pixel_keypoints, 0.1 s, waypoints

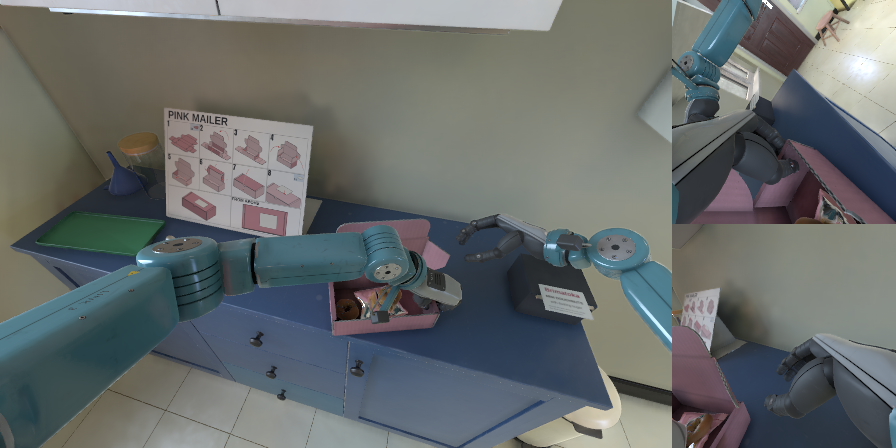R 274 48 584, -76 44 48, 0 -73 68, 34, tips 15 22 125, 21 71 125, 4 71 125. L 194 165 571, 11 53 84, -99 -3 15, 3, tips 17 -37 124, 20 -56 125, 4 -54 125. Base. Head 10 44. Camera 1361, 0 -72 -69

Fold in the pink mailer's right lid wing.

R692495500633547503626520496t500500500i500500500m500499500 L606583511591613508600614508t502471485i500522490m501508496 B500500500 E501501
